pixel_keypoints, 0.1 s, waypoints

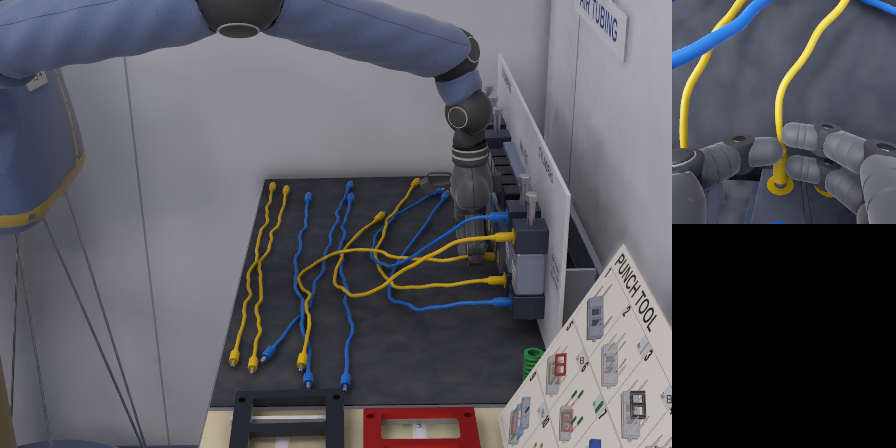R 237 59 1758, 9 92 39, 5 -40 92, 0, tips 0 -12 158, 15 7 160, -15 12 159. Base. Camera 821, -3 -92 -40

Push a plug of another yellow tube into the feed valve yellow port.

R638453499642554499641546499t500512493i500490495m500490495 B500500500
